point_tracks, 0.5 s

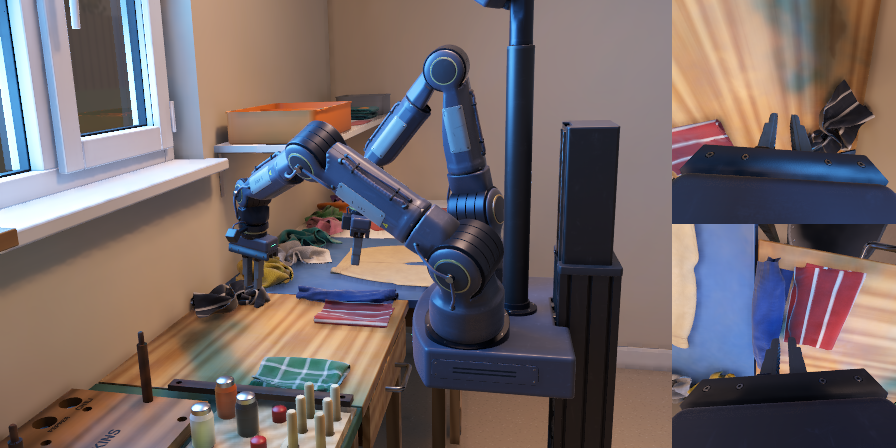R 49 88 1665, -11 96 27, -1 27 -96, 11. L -198 139 1578, -5 95 31, -87 -19 46, 18. Base. Camera 1353, -4 -97 -23
0: (360.3, 212.2, 1.633)
1: (354.4, 256.1, 1.680)
2: (354.5, 260.0, 1.650)
10: (252.4, 233.7, 1.541)
11: (245.7, 279.3, 1.587)
12: (258.5, 283.0, 1.570)
base: (0.000, 0.000, 0.000)

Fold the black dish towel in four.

0: (354.6, 208.9, 1.636)
1: (347.7, 252.4, 1.685)
2: (348.9, 257.0, 1.650)
10: (236.6, 237.4, 1.528)
11: (227.7, 282.5, 1.576)
12: (242.9, 285.0, 1.570)
